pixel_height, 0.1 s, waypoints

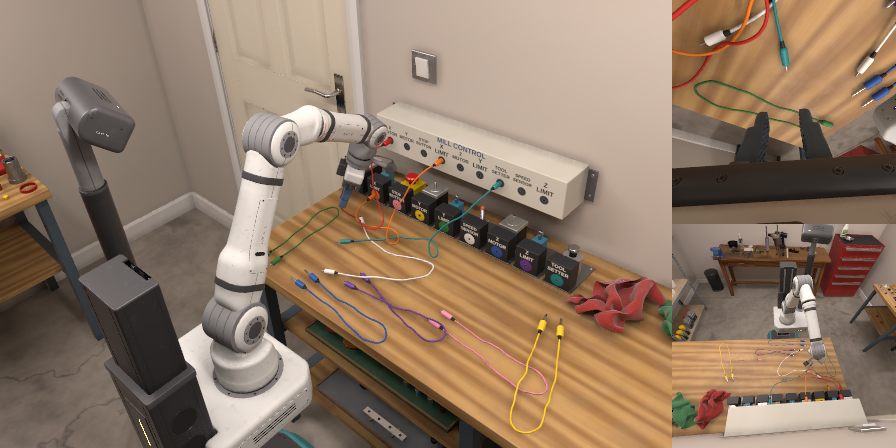R -67 960 1433, -37 93 4, -12 0 -99, 30. Base. Camera 1110, -5 59 81, 100 9 0

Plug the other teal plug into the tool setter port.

R345221077500492500500 B500500500
